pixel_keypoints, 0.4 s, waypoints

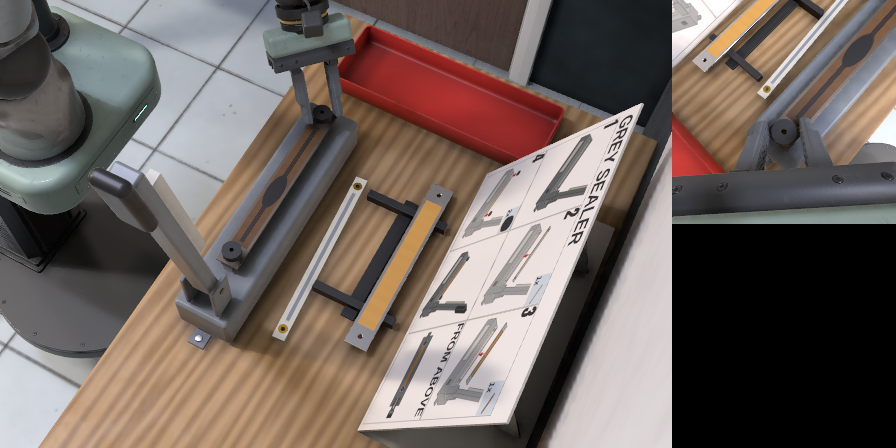R -20 -156 1235, 17 86 47, -95 27 -16, 32. Camera 1097, 0 -49 -87

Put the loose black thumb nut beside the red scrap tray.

R469202498492325497478330501
